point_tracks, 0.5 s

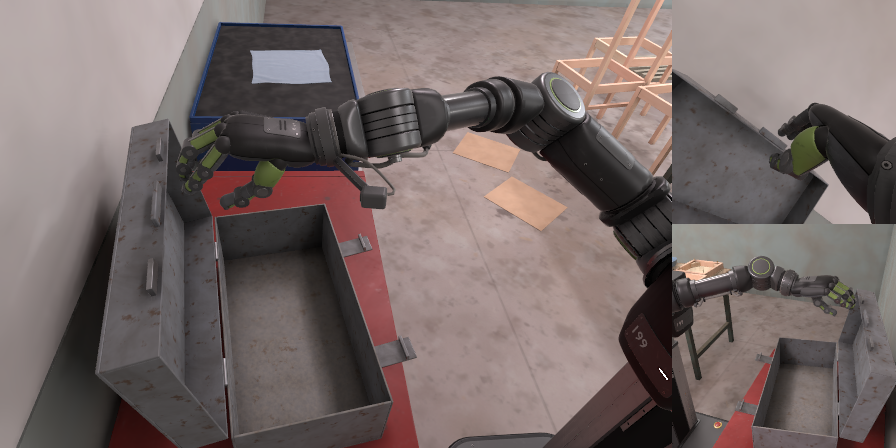R -142 -39 509, -67 60 44, -73 -44 -52, 33, tips 17 28 112, 25 74 114, 6 81 114, -11 83 111, -29 83 97. Camera 1585, 5 -72 -69
0: (275.1, 115.0, 0.456)
1: (231.1, 199.6, 0.522)
2: (190.2, 177.1, 0.495)
3: (0.017, 0.028, 0.112)
4: (0.025, 0.074, 0.114)
5: (0.006, 0.081, 0.114)
6: (-0.011, 0.083, 0.111)
7: (-0.029, 0.083, 0.097)

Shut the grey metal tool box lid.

0: (268.4, 119.2, 0.457)
1: (225.7, 204.8, 0.524)
2: (175.1, 174.8, 0.489)
3: (0.016, 0.019, 0.114)
4: (0.025, 0.082, 0.114)
5: (0.006, 0.082, 0.114)
6: (-0.011, 0.082, 0.111)
7: (-0.028, 0.083, 0.097)
